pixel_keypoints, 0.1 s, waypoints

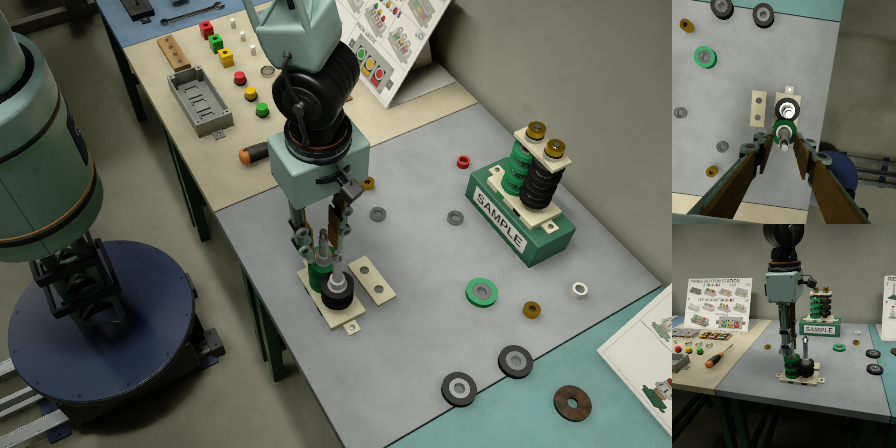R -24 29 1022, 0 59 81, -87 39 -29, 39. Camera 970, 0 -59 -81

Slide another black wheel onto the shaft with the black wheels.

R487416436513476448462510437
